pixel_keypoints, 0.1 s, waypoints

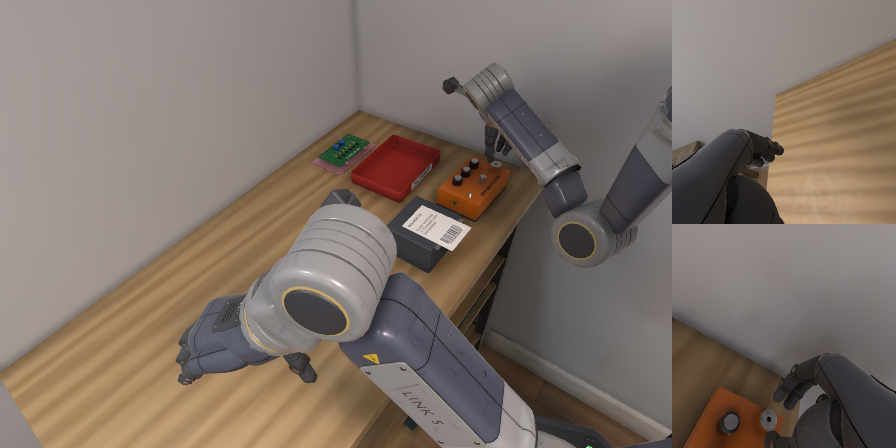R 365 -162 950, 8 70 71, 75 -51 42, 29, tips 15 25 124, 24 69 125, 7 69 125, -10 40 66, -22 39 59. L -86 149 456, 9 70 71, 96 14 -26, 96, tips 15 12 123, 21 -106 124, 4 -106 125, -13 -107 122, -28 -104 102. Base. Camera 697, -9 -70 -71

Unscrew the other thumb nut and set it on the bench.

R672320500652400501668383502t500500500i500500500m500499500r500500500l500500499 L389608500 B500500500
